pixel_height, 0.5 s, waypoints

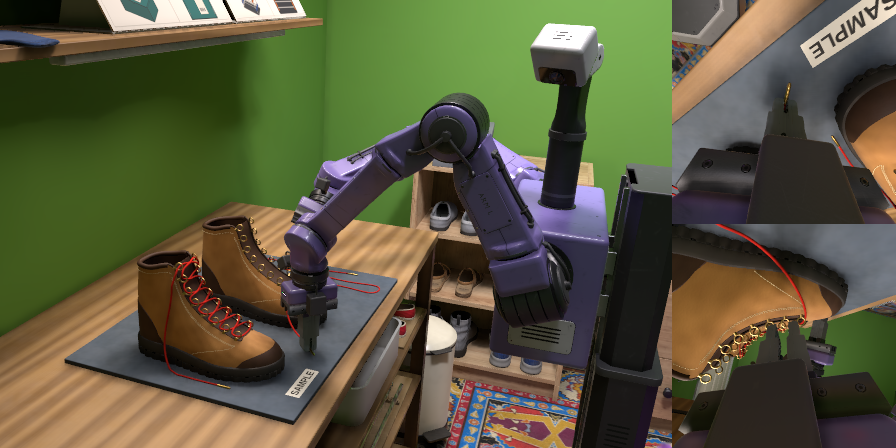R -60 548 1343, -34 58 -74, 92 37 -13, 12. L -30 636 1116, 0 100 0, -92 0 -40, 3. Base. Camera 671, 1 34 94, 100 -4 0

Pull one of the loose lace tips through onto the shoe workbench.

R299252123500500500500 L307314092497582505497 B500500500
